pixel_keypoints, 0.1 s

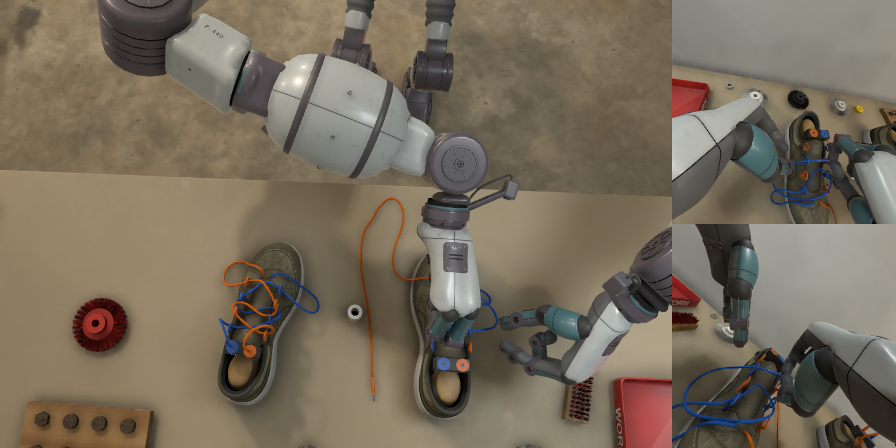R 149 156 891, -15 70 70, 5 71 -70, 0, tips 24 49 133, 28 65 136, 9 56 79. L 258 165 881, -68 -3 73, -8 -99 -12, 4, tips 21 -41 153, 24 -75 155, 9 -54 93. Base. Camera 1023, -1 -27 -96

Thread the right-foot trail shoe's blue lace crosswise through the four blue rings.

R613582491594646497597668494t501509495i502491494m500500501 L752677486671649493673677491t500500500i500500500m500500500 B500500500
